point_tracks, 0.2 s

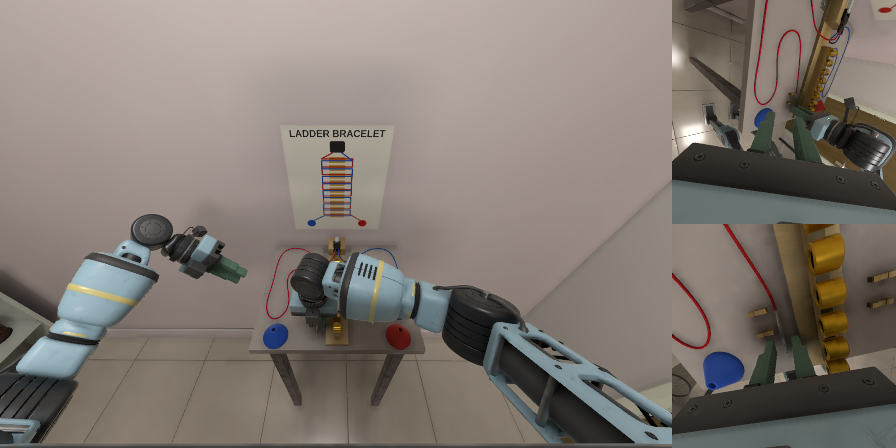R -51 266 606, 0 76 65, 100 3 -4, 22. L -253 133 581, 70 55 45, 71 -54 -45, 26. Base. Head 0 40. Camera 621, 0 -77 -64
0: (313.2, 296.8, 0.528)
1: (308.2, 320.8, 0.607)
2: (323.9, 321.5, 0.605)
10: (191.3, 251.8, 0.526)
11: (242.0, 270.4, 0.571)
12: (232.9, 278.1, 0.591)
base: (0.000, 0.000, 0.000)
head: (0.000, 0.699)

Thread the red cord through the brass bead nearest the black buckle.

0: (313.0, 299.7, 0.535)
1: (308.2, 323.1, 0.613)
2: (323.6, 323.8, 0.611)
10: (191.3, 251.8, 0.527)
11: (242.0, 270.3, 0.571)
12: (232.9, 278.1, 0.591)
